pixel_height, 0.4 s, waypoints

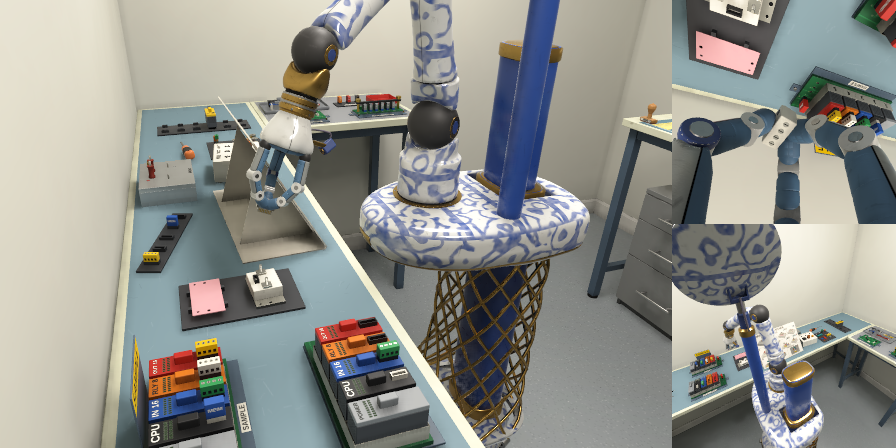R -112 353 781, -31 91 -27, 21 -21 -96, 7, tips 0 -15 145, 4 8 142, -6 8 143. Base. Camera 578, 0 45 89, 100 0 0

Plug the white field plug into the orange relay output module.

R316242192508493484526t500532476i471477468m529478469 B500500500
